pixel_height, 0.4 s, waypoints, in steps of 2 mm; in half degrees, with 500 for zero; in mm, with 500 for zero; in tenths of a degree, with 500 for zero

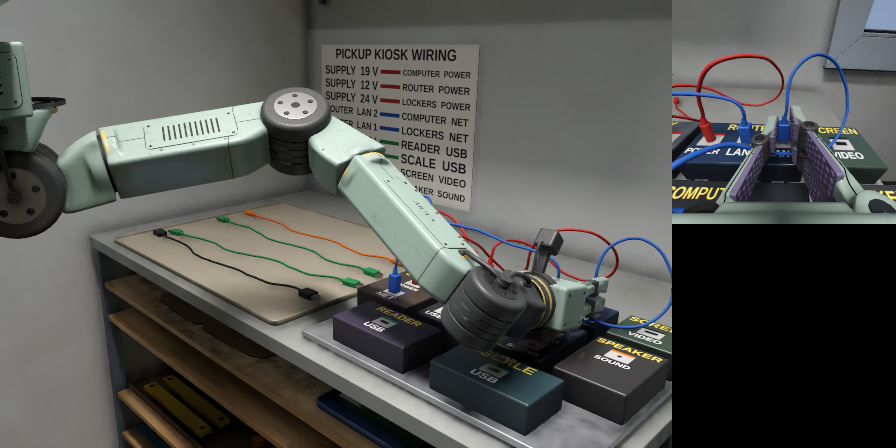R 333 322 770, 73 20 66, 67 -4 -74, 14. Base. Camera 1207, 0 28 96, 100 1 0

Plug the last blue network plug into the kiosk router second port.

R585307430497500505490 B500500500
